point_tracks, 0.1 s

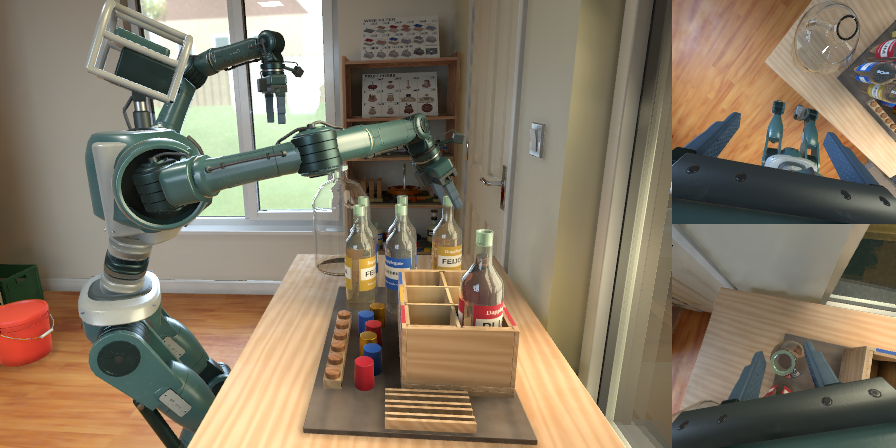R 282 -56 1119, 51 77 38, 32 24 -92, 50. L -175 -305 1321, 3 96 26, 38 23 -89, 110. Base. Camera 509, -3 -96 -26
0: (428.5, 159.9, 1.073)
1: (441.6, 197.4, 1.151)
2: (457.4, 203.0, 1.087)
10: (272.2, 74.9, 1.289)
11: (281.2, 118.7, 1.263)
12: (269.3, 117.6, 1.379)
base: (0.000, 0.000, 0.000)

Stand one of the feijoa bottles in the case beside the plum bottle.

0: (428.3, 166.6, 1.077)
1: (441.4, 203.6, 1.155)
2: (457.1, 209.5, 1.091)
10: (272.2, 74.8, 1.289)
11: (281.2, 118.7, 1.263)
12: (269.3, 117.6, 1.379)
